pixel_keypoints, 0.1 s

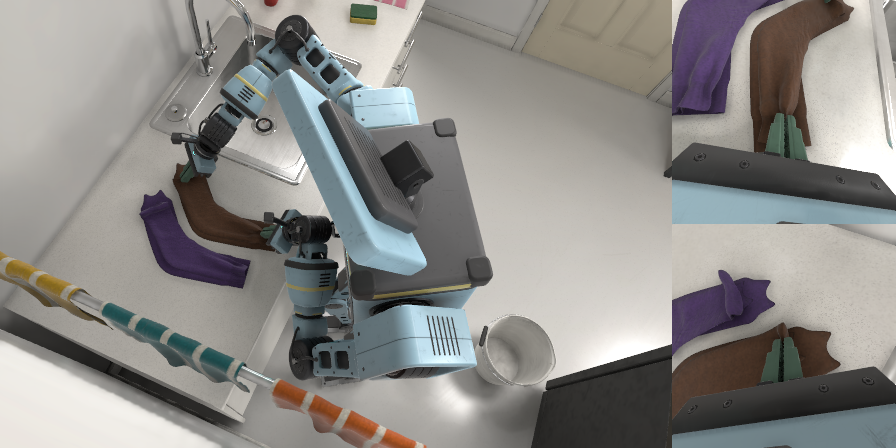R -434 -136 1400, -61 53 59, -36 -85 38, 3. L -192 24 1342, -65 5 76, 42 -80 42, 3. Base. Camera 2173, 7 -43 -90

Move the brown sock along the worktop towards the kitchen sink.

R368390501350431503348425500 L455510501431509500429516502
